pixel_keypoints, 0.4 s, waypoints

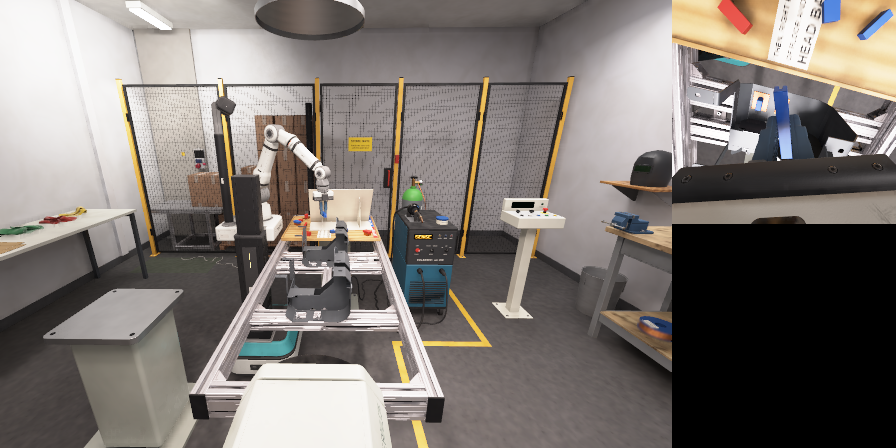R -72 -66 1601, 1 96 29, 95 -10 30, 13. Base. Camera 638, 0 -96 -30

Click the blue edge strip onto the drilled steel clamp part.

R470479474470511478472511471 B500500500
